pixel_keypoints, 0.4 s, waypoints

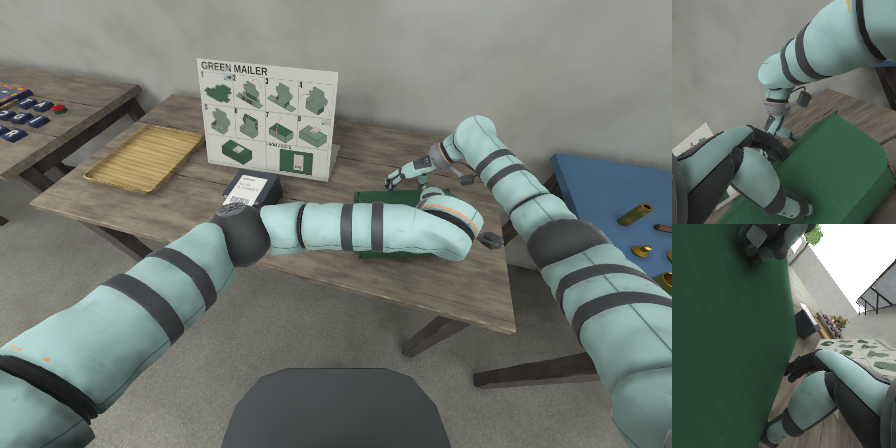R 188 -94 677, -7 51 86, -100 -5 -5, 70, tips 12 -2 105, 18 81 106, 3 81 106. L 198 -17 522, 19 38 90, -7 92 -38, 60, tips 13 -3 104, 17 -76 106, 4 -75 105. Base. Head 0 46. Camera 1343, 0 -58 -81

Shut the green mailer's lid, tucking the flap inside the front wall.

R582400500582449500552446500t500502500i500499500m501500499 L599448496591506514586458497t500498500i500500499m499501500 B500500500
